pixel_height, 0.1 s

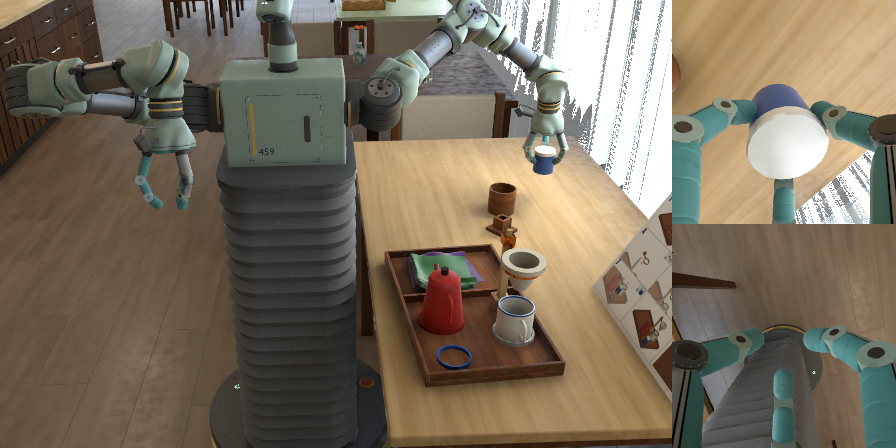R -307 544 1121, 1 97 -25, -71 18 68, 38, tips 0 -27 147, 23 13 146, -23 13 147. L 575 755 1799, 9 98 17, 25 -19 95, 49, tips 0 32 146, 28 -16 147, -29 -17 147. Base. Camera 883, -1 47 88, 100 2 0

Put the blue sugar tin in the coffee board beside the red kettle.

R172199340500500500501t500500500i500500501m499501500 L548156154500516501485t500487496i483510494m517510494 B500500500
